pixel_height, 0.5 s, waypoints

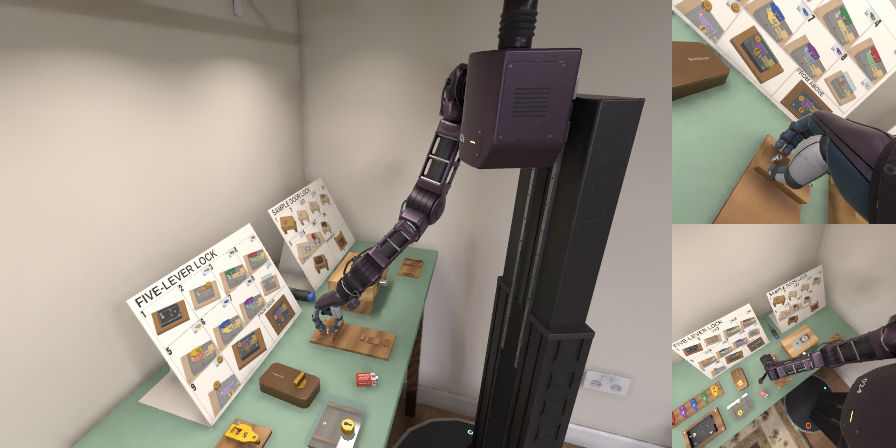R -30 608 813, 0 100 0, -94 0 35, 21, tips 13 23 104, 20 56 105, 5 56 106, -8 34 55, -18 33 50. Base. Camera 652, -1 37 93, 100 2 0

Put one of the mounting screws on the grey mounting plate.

R327327045500500500484t500508501i500492501m500490500r500500500l501500499 B500500500
